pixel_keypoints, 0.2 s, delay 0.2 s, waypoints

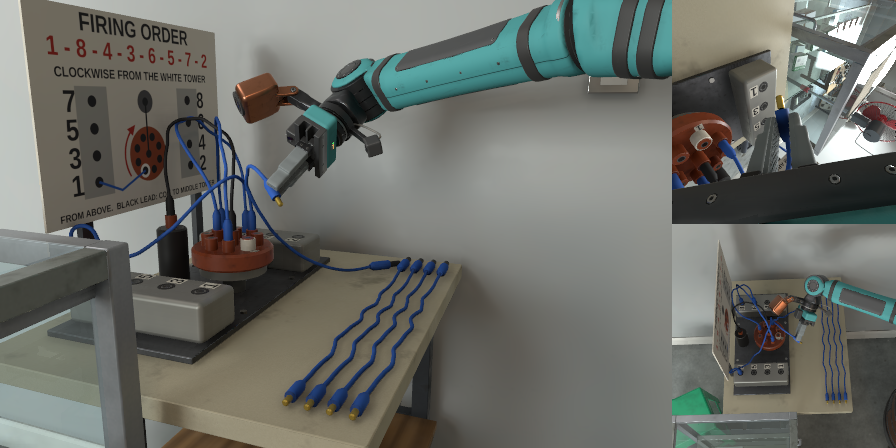R -87 -58 823, -59 72 -38, 2 -45 -89, 13. Camera 1142, 0 -97 -22

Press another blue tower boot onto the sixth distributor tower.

R487381598440446579442438595
